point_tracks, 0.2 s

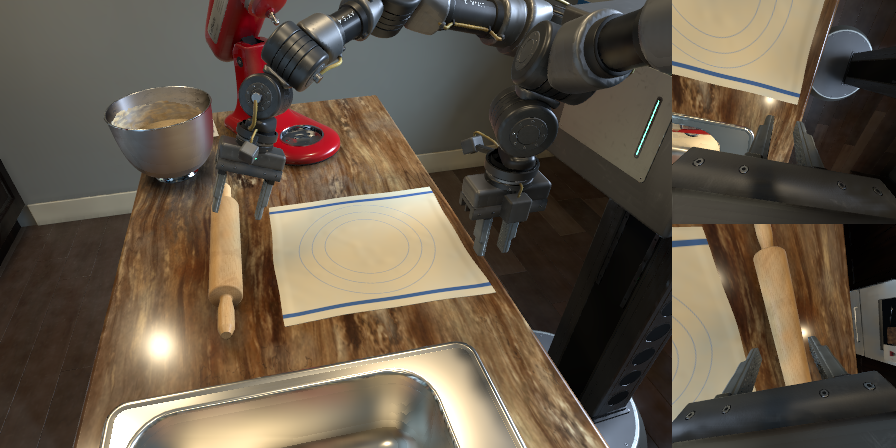R -177 -28 846, -31 87 38, -92 -17 -35, 66. L 241 32 726, 2 78 62, 98 -13 13, 28. Base. Camera 596, -3 -79 -62
0: (252.8, 145.0, 0.800)
1: (260.3, 211.5, 0.861)
2: (212.8, 202.9, 0.831)
10: (506.6, 178.3, 0.651)
11: (505.4, 241.6, 0.729)
12: (476.1, 245.8, 0.723)
base: (0.000, 0.000, 0.000)

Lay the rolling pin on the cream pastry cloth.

0: (245.9, 162.5, 0.812)
1: (254.3, 227.0, 0.872)
2: (207.2, 219.4, 0.842)
10: (506.1, 178.6, 0.651)
11: (505.0, 241.9, 0.729)
12: (475.7, 246.2, 0.723)
